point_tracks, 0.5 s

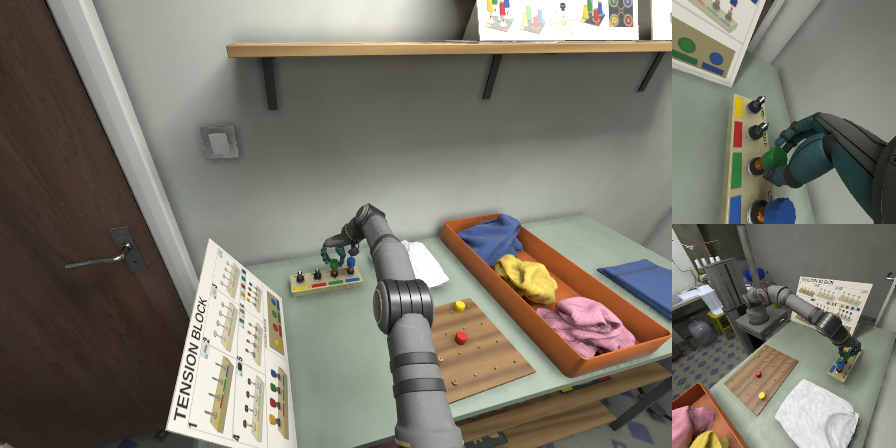R -7 118 882, 0 83 56, -87 -27 40, 29, tips 13 18 105, 21 60 105, 6 60 105. Base. Camera 1482, 0 -83 -56
0: (332.5, 229.5, 0.814)
1: (339.7, 263.2, 0.872)
2: (326.1, 258.1, 0.892)
3: (0.013, 0.018, 0.105)
4: (0.021, 0.060, 0.105)
5: (0.006, 0.060, 0.105)
base: (0.000, 0.000, 0.000)

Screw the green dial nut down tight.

0: (333.0, 229.8, 0.814)
1: (337.2, 262.3, 0.875)
2: (329.3, 259.6, 0.886)
3: (0.013, 0.024, 0.105)
4: (0.020, 0.054, 0.105)
5: (0.006, 0.055, 0.105)
